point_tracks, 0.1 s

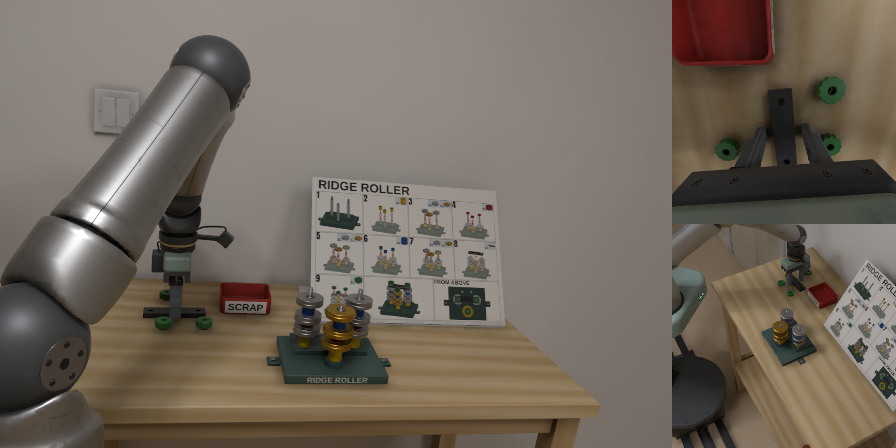R -306 161 1104, -11 96 25, 25 27 -93, 47. Base. Camera 1319, 12 -96 -25
0: (176.8, 247.4, 1.074)
1: (174.2, 300.5, 1.135)
2: (174.1, 314.8, 1.074)
base: (0.000, 0.000, 0.000)

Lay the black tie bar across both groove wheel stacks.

0: (176.9, 247.4, 1.074)
1: (174.2, 303.7, 1.121)
2: (174.1, 311.3, 1.088)
